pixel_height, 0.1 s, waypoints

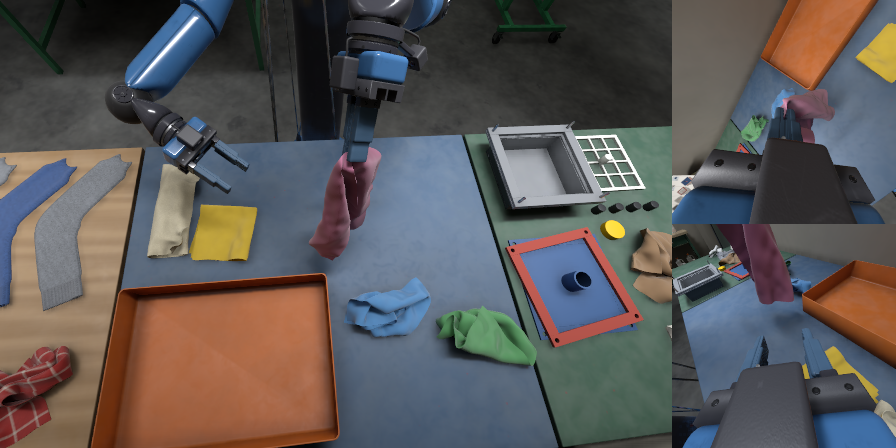R -177 535 325, 81 38 -44, -48 0 -88, 50. L 47 353 259, -10 75 -66, -43 56 70, 3. Base. Camera 704, 5 92 39, 100 -6 0

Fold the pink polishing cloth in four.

R233175169500500500500 L350150354499504497503 B500500500
